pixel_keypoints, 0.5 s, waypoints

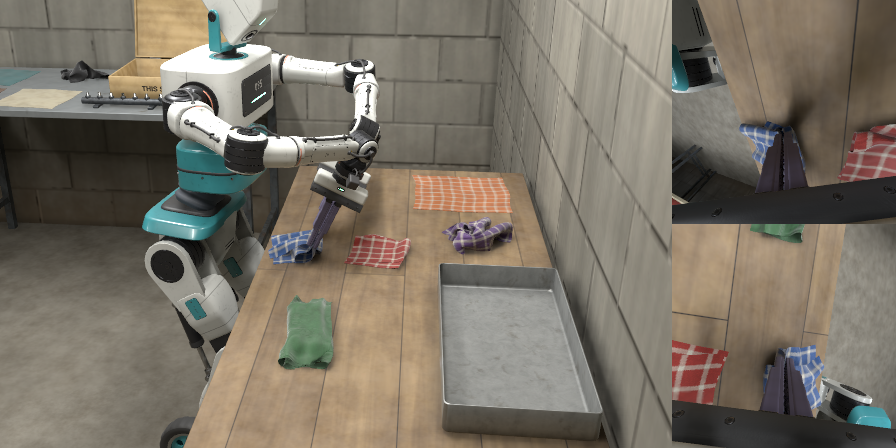R -53 42 1922, -43 85 30, -90 -43 -9, 3. L -43 -2 2022, -44 89 9, 90 43 9, 2. Base. Camera 876, 0 -91 -41

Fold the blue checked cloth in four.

R513476504493541504487537504 L516449504500516504489508504 B500500500
